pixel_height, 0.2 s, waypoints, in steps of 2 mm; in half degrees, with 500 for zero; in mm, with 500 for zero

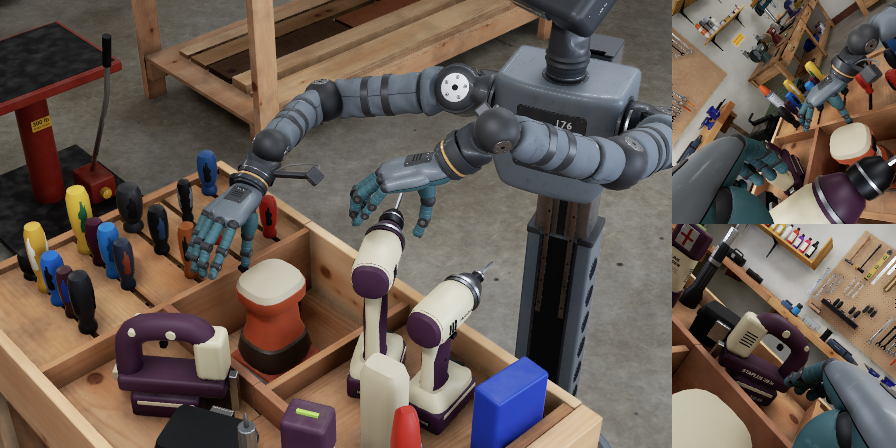R -200 1101 1387, -20 89 -40, -41 -45 -79, 96, tips 15 -12 123, 21 106 124, 4 106 125, -13 107 122, -28 104 102. L 64 924 1266, -22 97 -4, 95 21 -23, 72, tips 15 -5 125, 21 -91 126, 4 -92 125, -12 -94 122, -27 -91 108. Camera 2169, -1 59 81, 100 2 0

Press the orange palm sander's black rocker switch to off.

R226269529500500500500t500500500i500500500r500500500 L391219623500500500506t500505500i500498499m500500500r500500500l499497498
